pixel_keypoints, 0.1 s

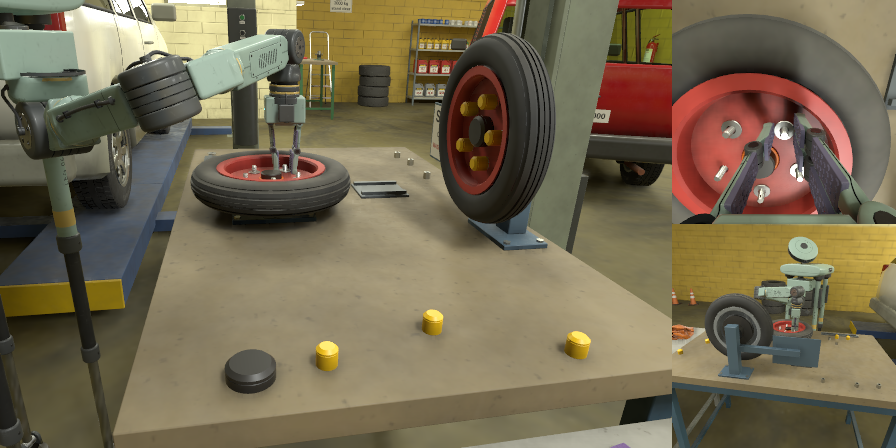R -114 -132 1092, -3 93 35, 98 -4 20, 24. Base. Camera 357, 3 -93 -35

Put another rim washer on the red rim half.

R448329500436411499460410501 B500500500
